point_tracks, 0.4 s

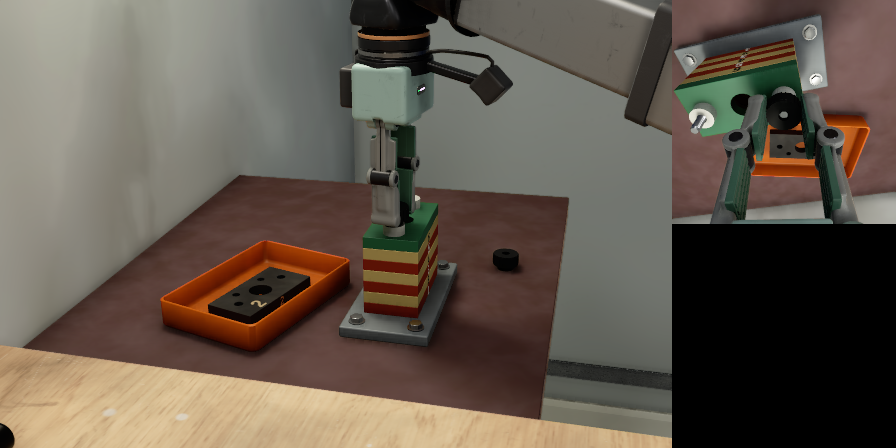R 54 -20 809, 3 93 36, -45 33 -83, 25. Base. Camera 399, -3 -93 -36
0: (392.8, 74.6, 0.766)
1: (402.3, 194.4, 0.828)
2: (383.3, 209.6, 0.791)
base: (0.000, 0.000, 0.000)

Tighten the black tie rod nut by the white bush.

0: (392.9, 74.5, 0.766)
1: (412.9, 201.0, 0.810)
2: (373.0, 202.4, 0.809)
